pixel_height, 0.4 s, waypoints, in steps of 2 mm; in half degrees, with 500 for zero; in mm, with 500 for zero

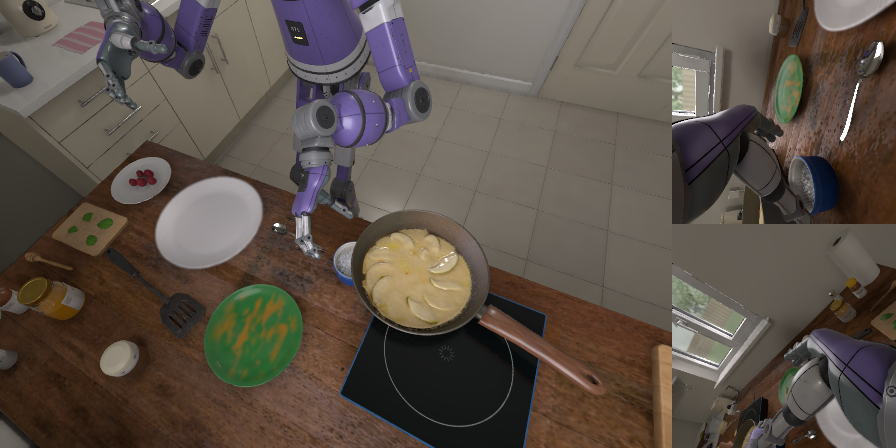R -393 313 553, 81 11 -58, -59 26 -76, 96, tips 15 -12 123, 21 106 124, 4 106 125, -13 107 122. L -60 555 327, 48 76 -43, 66 0 75, 96, tips 15 12 123, 21 -106 124, 4 -106 125, -13 -107 122. Camera 1508, -8 85 53, 100 9 0

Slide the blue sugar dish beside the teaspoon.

R141071598 L351259445501501500500t500500500
